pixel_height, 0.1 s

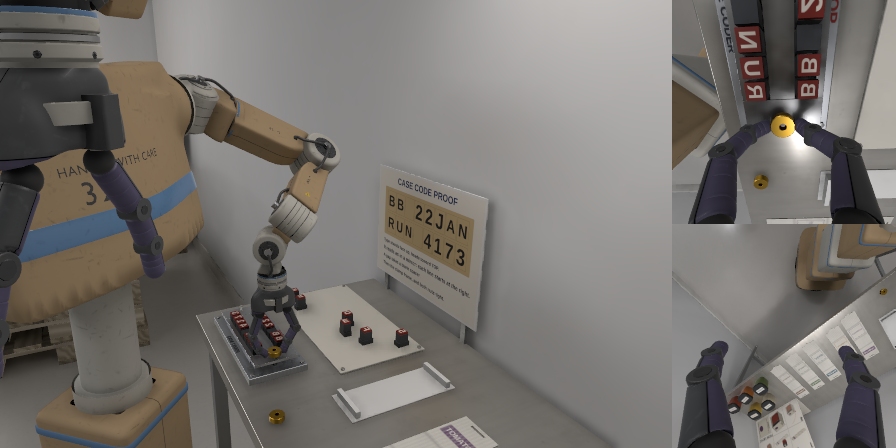R -165 150 303, 0 100 0, 28 0 96, 126, tips 0 -74 146, 0 74 147. L -128 581 948, 0 100 0, 89 0 45, 24, tips 0 20 146, 0 -21 146. Base. Camera 630, 0 30 95, 100 0 0

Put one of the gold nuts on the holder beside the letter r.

R084300481500500500500i500500500 L273348049500518500485t500495498i500511497 B500500500
